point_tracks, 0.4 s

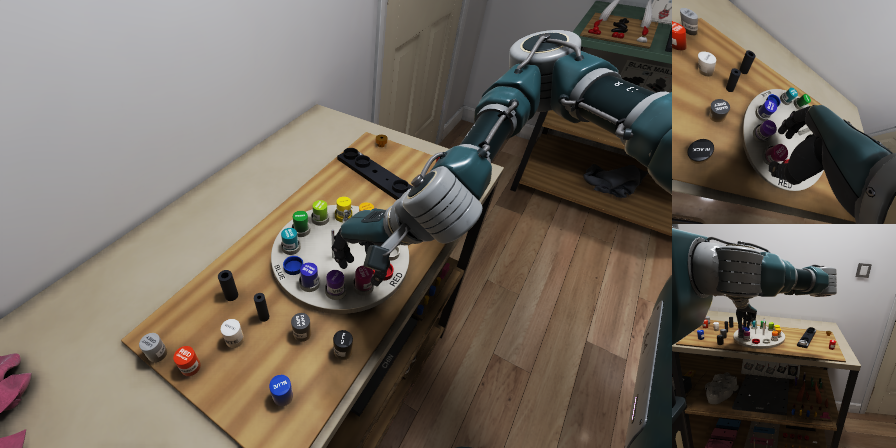R 42 74 656, 1 71 70, -74 -47 48, 47, tips 15 16 124, 24 78 126, 6 78 125, -10 41 60, -22 39 55. Base. Camera 609, -1 -71 -71
0: (363.1, 215.5, 0.571)
1: (375.8, 278.5, 0.640)
2: (344.9, 257.5, 0.672)
3: (0.015, 0.016, 0.124)
4: (0.024, 0.078, 0.126)
5: (0.006, 0.078, 0.125)
6: (-0.010, 0.041, 0.060)
7: (-0.022, 0.039, 0.055)
base: (0.000, 0.000, 0.000)

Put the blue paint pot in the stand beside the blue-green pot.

0: (325.4, 251.9, 0.512)
1: (347.6, 313.7, 0.584)
2: (308.1, 295.2, 0.608)
3: (0.015, 0.015, 0.124)
4: (0.024, 0.079, 0.126)
5: (0.006, 0.079, 0.125)
6: (-0.010, 0.040, 0.065)
7: (-0.022, 0.039, 0.058)
